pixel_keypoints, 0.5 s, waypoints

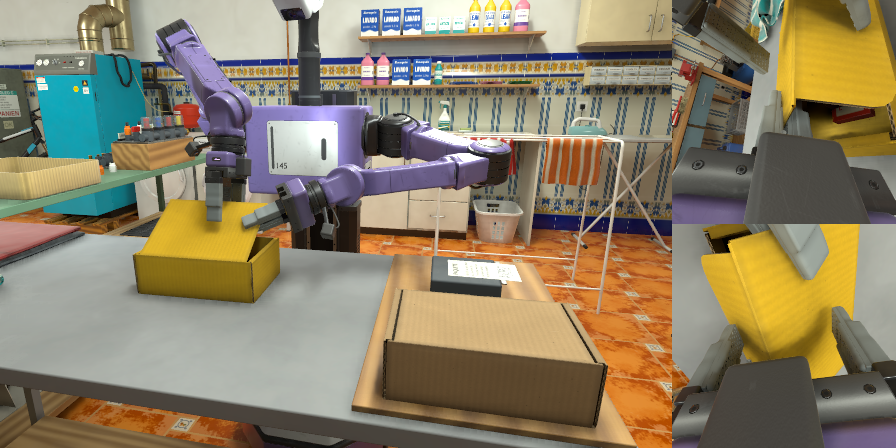R -223 -20 911, -4 100 8, -21 7 -98, 94. L -168 1 875, -91 39 -15, 17 68 71, 8. Base. Camera 1166, 0 -96 -27

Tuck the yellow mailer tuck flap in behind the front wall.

R388411484400496491374506490 L471473516416509507414498515 B500500500
